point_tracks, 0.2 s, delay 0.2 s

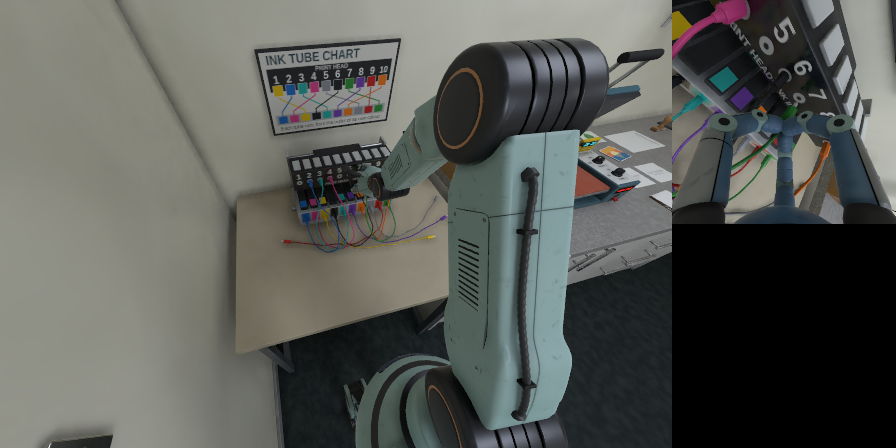R 95 -153 810, -15 -22 96, 80 -61 -1, 1, tips 0 -9 133, 5 3 131, -8 6 133. Base. Head -14 52. Camera 1556, 0 -62 -78
0: (372.8, 181.1, 0.695)
1: (359.8, 181.2, 0.810)
2: (364.5, 177.7, 0.810)
3: (0.000, -0.009, 0.133)
4: (0.005, 0.003, 0.131)
5: (-0.008, 0.006, 0.133)
base: (0.000, 0.000, 0.000)
head: (-0.251, 0.899)

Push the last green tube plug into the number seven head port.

0: (371.8, 181.0, 0.699)
1: (359.3, 180.8, 0.814)
2: (363.9, 177.4, 0.814)
3: (0.000, -0.001, 0.127)
4: (-0.003, -0.002, 0.125)
5: (0.002, -0.002, 0.125)
